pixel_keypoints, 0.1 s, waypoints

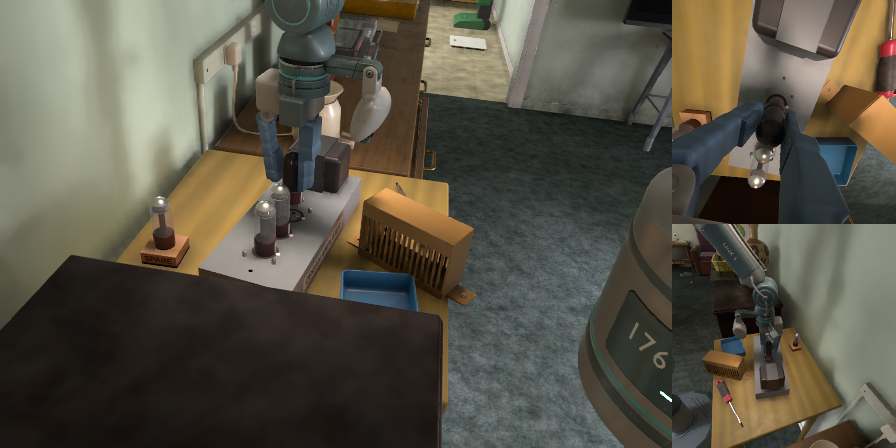R -50 -66 805, -6 83 56, 95 22 -23, 27. Base. Camera 519, 7 -83 -56

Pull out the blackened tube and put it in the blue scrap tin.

R467289483459409481472413488 B500500500
